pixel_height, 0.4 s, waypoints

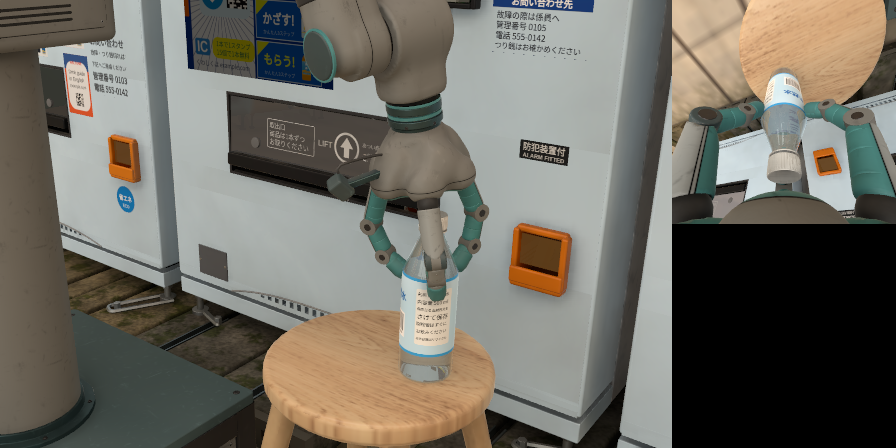R 113 370 854, 15 98 9, 0 -9 100, 58, tips 0 -40 178, 34 21 178, -31 18 178. Camera 553, 0 35 94, 100 0 0

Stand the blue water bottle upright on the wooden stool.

R431269181500500500505t500496500i503502500m497502500
